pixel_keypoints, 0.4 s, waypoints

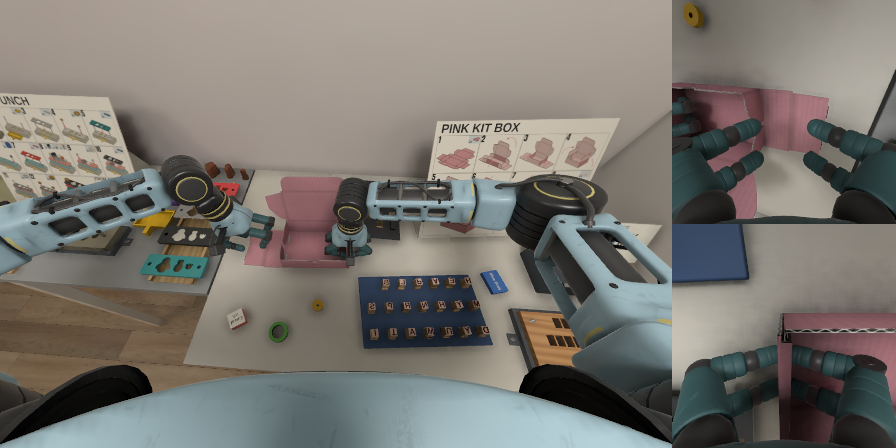R 32 76 636, 0 55 83, -100 -1 0, 1, tips 19 -8 108, 19 9 108, -19 9 108, -19 -9 108. L -195 46 567, 26 54 80, -97 14 21, 40, tips 19 28 112, 19 -28 113, -19 -28 113, -19 27 112. Base. Head 0 56. Camera 566, 0 -56 -83

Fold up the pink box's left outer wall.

R524511506522545504518545504t500504497i500493495m500492494r500507495 L389484500409529501432524499t500501500i500500500m500500499r500501500 B500500500 E500499
